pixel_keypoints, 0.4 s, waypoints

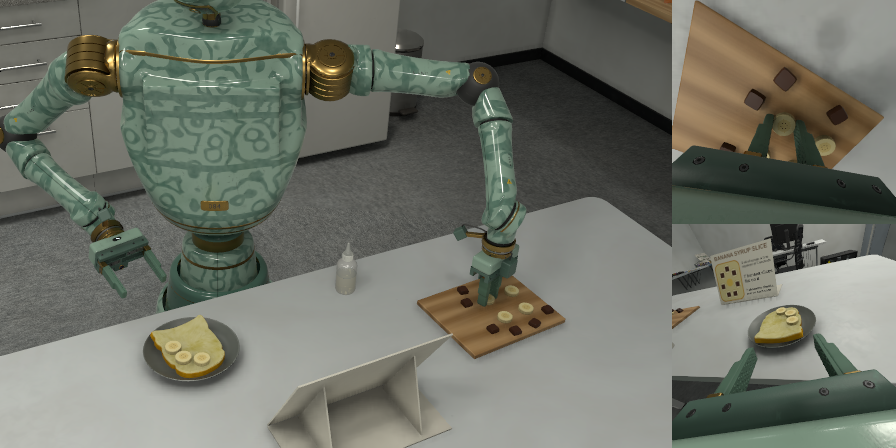R -393 119 1764, 60 68 -42, -76 32 -57, 80. L 329 156 1888, -6 84 54, 68 -36 64, 30. Base. Camera 1176, 6 -83 -55

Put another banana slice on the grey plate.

L659532497656595496644607498 B500500500
